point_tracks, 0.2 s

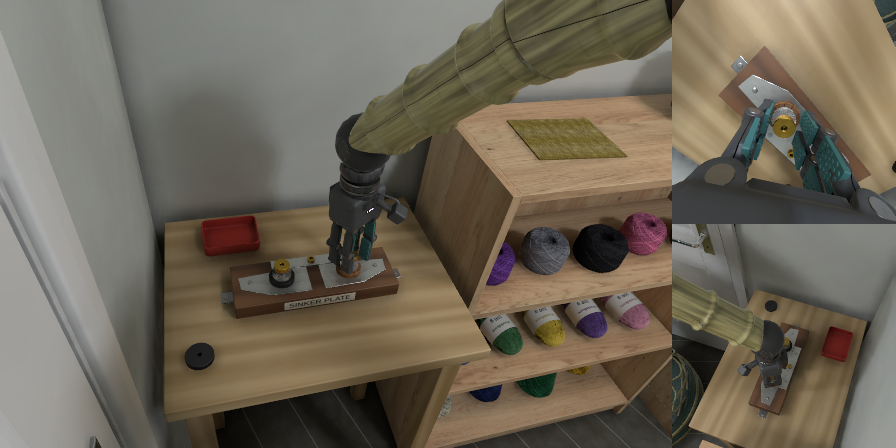R 26 51 867, -7 75 66, -69 44 -57, 36. Base. Camera 1512, 7 -75 -66
0: (356.1, 199.7, 0.788)
1: (359.7, 244.3, 0.884)
2: (338.6, 259.3, 0.851)
base: (0.000, 0.000, 0.000)

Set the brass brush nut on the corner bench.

0: (356.1, 199.7, 0.788)
1: (355.7, 247.1, 0.878)
2: (343.0, 256.3, 0.858)
